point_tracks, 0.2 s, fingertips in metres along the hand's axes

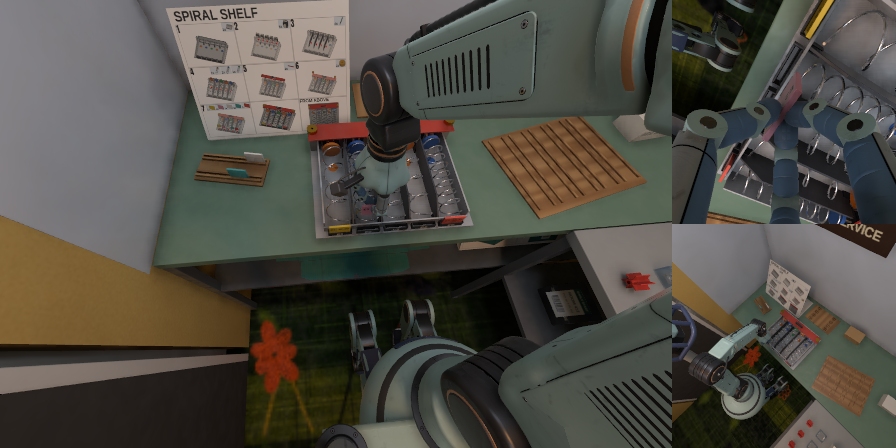R 78 -42 535, 1 49 87, -8 -87 49, 1, tips 0 -11 147, 6 5 145, -5 5 146. Base. Camera 602, 0 -43 -90
0: (382.3, 161.2, 0.430)
1: (374.4, 206.7, 0.530)
2: (372.7, 198.0, 0.540)
3 thumb: (0.000, -0.011, 0.147)
4 index: (0.006, 0.005, 0.145)
5 middle: (-0.005, 0.005, 0.146)
base: (0.000, 0.000, 0.000)

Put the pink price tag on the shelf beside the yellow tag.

0: (382.3, 160.9, 0.430)
1: (374.3, 206.2, 0.530)
2: (372.8, 198.0, 0.540)
3 thumb: (0.000, 0.003, 0.140)
4 index: (-0.007, -0.004, 0.136)
5 middle: (0.009, -0.005, 0.135)
